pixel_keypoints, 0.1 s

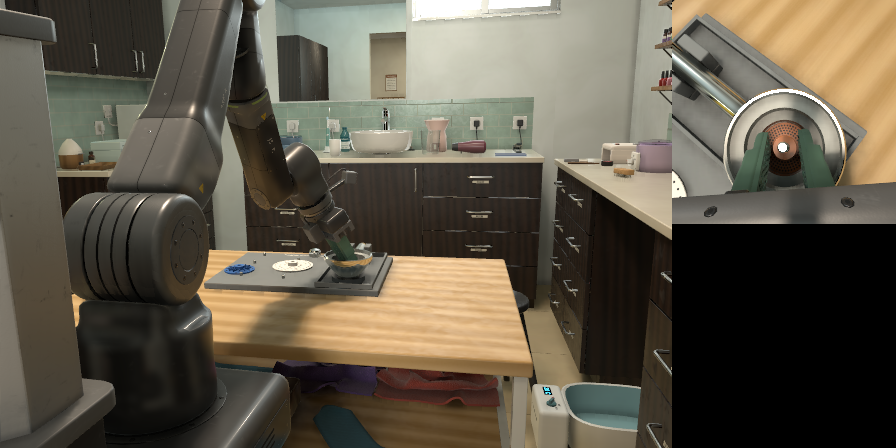R 25 71 1153, 45 79 42, 51 16 -84, 25. Base. Camera 360, -2 -98 -20

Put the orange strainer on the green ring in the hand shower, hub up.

R484479499
